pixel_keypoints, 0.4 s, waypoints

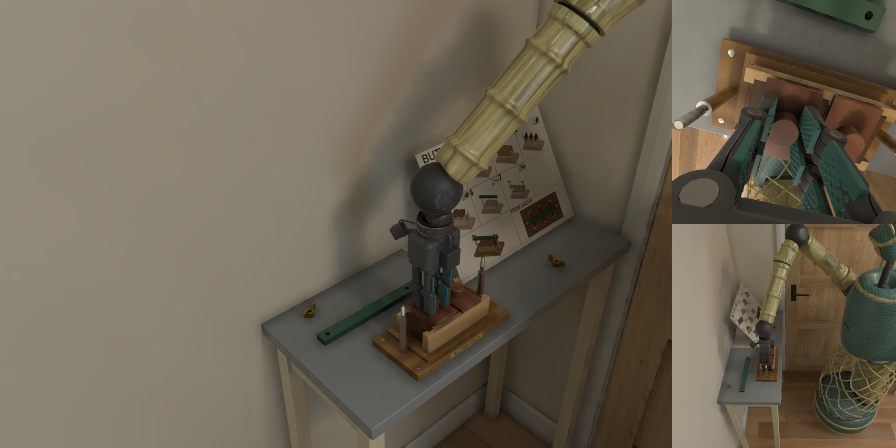R 177 136 1081, 5 84 53, 79 -36 49, 25. Camera 805, -6 -85 -53

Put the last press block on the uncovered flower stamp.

R596534505587619506601607502
